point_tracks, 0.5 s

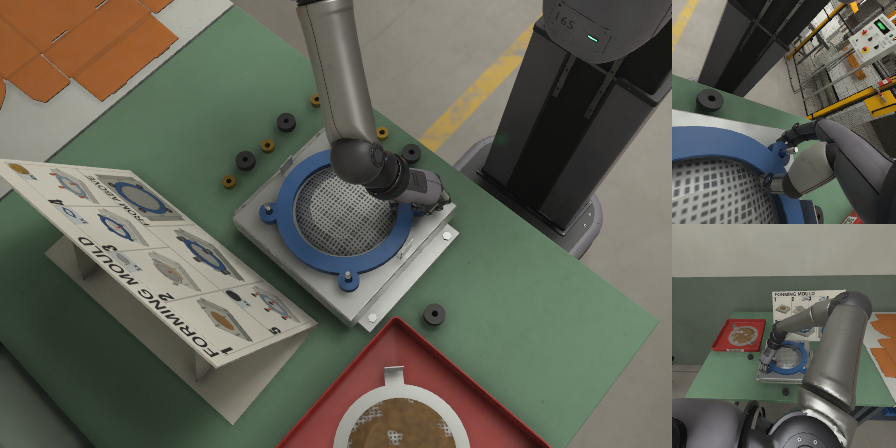R 120 -30 1017, -2 41 91, 100 -7 5, 42, tips 13 11 105, 20 66 105, 5 66 106, -8 36 47. Base. Camera 991, -3 -39 -92
0: (423.7, 164.5, 0.908)
1: (392.8, 204.5, 1.015)
2: (432.8, 201.8, 1.018)
3: (0.013, 0.011, 0.105)
4: (0.020, 0.066, 0.105)
5: (0.005, 0.066, 0.106)
6: (-0.008, 0.036, 0.047)
base: (0.000, 0.000, 0.000)

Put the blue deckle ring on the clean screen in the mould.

0: (425.2, 159.0, 0.891)
1: (388.8, 200.8, 0.998)
2: (438.9, 196.2, 1.003)
3: (0.013, 0.003, 0.104)
4: (0.020, 0.072, 0.105)
5: (0.005, 0.072, 0.106)
6: (-0.008, 0.035, 0.050)
